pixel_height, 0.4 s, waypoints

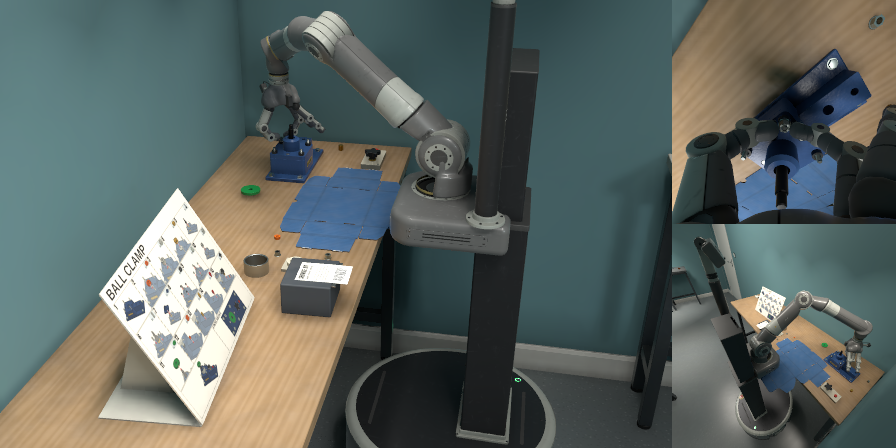R -173 865 2273, 0 100 0, 84 0 55, 12, tips 0 -19 158, 30 124 157, 0 17 160, -30 124 157. Base. Camera 953, 0 45 89, 100 1 0

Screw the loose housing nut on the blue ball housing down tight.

R281138086507472492502t500499500m500500500r500500500 B500500500
